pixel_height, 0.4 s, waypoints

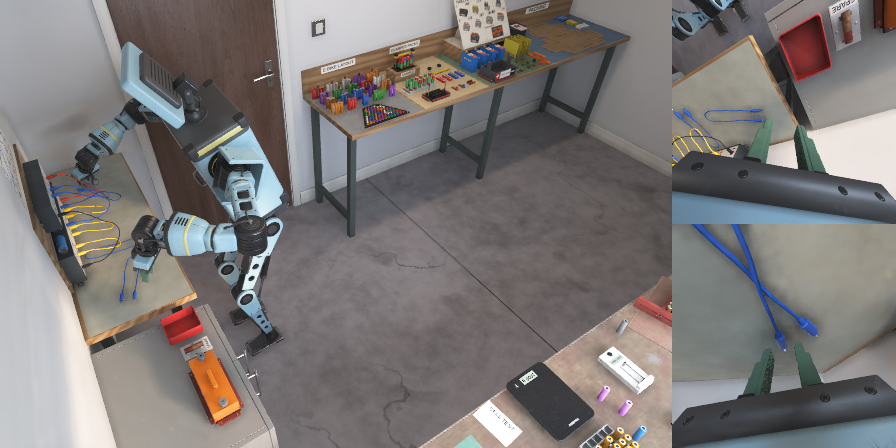R -1200 1399 1835, -47 82 32, -55 0 -83, 30. L -630 1199 1068, -26 97 3, -11 0 -99, 30. Base. Camera 1432, -1 68 73, 100 2 0

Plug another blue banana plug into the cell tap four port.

R085182015500500500500 L147273233 B500500500
